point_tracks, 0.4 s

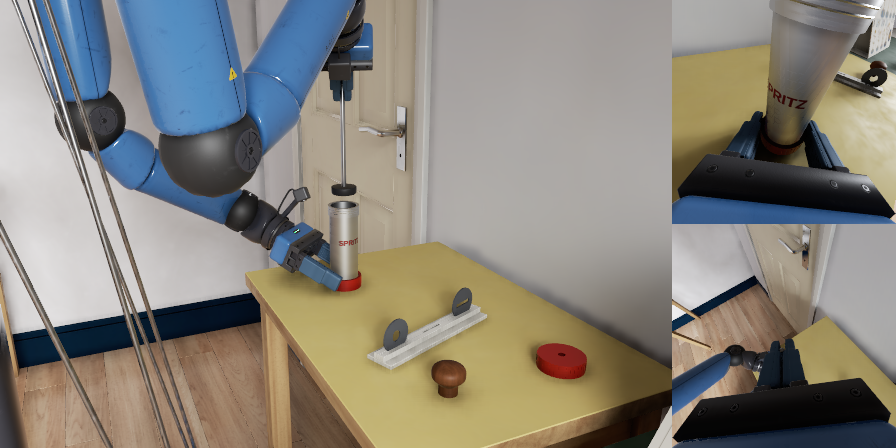R 10 -214 972, 4 44 90, 100 -1 -4, 7. L 10 88 1068, 83 50 -24, -42 28 -86, 59. Camera 421, -2 -95 -30
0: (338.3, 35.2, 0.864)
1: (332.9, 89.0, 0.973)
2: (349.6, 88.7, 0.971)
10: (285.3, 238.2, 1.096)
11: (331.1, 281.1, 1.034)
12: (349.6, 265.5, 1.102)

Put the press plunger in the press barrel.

0: (338.6, 44.3, 0.868)
1: (334.3, 96.9, 0.976)
2: (347.1, 96.7, 0.975)
10: (285.4, 238.2, 1.096)
11: (333.1, 279.5, 1.040)
12: (347.9, 267.0, 1.095)
